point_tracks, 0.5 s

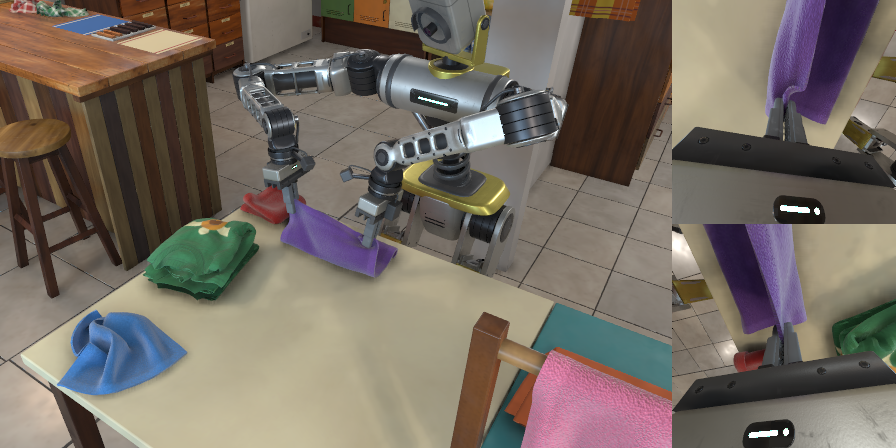R -102 -40 1359, 11 87 48, -56 45 -69, 3. L 73 36 1263, -20 83 51, 56 -34 76, 4. Base. Camera 1659, 1 -83 -56
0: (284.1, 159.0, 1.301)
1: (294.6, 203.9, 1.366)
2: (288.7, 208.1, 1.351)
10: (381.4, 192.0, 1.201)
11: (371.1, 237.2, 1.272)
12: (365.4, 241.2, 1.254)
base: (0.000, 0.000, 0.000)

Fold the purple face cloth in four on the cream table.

0: (292.8, 163.1, 1.337)
1: (301.5, 207.5, 1.399)
2: (296.4, 211.0, 1.385)
10: (389.6, 193.4, 1.240)
11: (376.2, 239.7, 1.300)
12: (371.8, 242.1, 1.284)
